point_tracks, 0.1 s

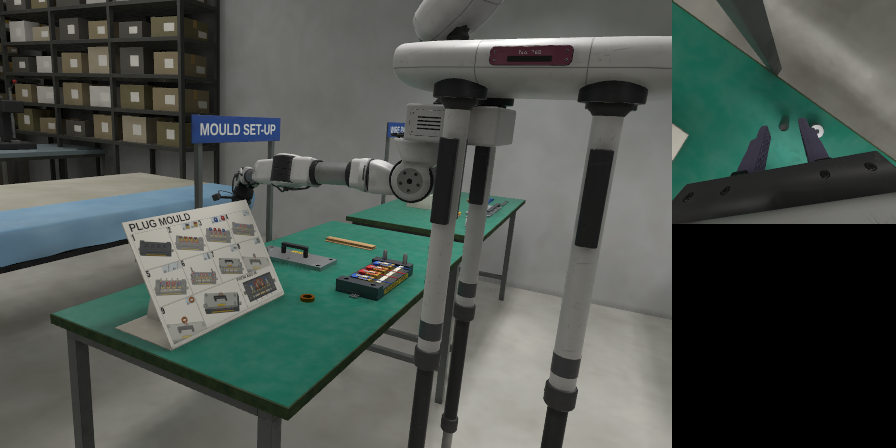R -369 55 1677, -29 95 13, -33 -23 92, 40. Base. Camera 523, 6 -97 -22
0: (238.5, 205.9, 1.661)
1: (230.5, 240.9, 1.649)
2: (228.3, 236.5, 1.704)
base: (0.000, 0.000, 0.000)

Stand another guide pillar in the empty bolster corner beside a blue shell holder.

0: (238.2, 212.2, 1.665)
1: (230.1, 247.1, 1.653)
2: (228.0, 242.5, 1.708)
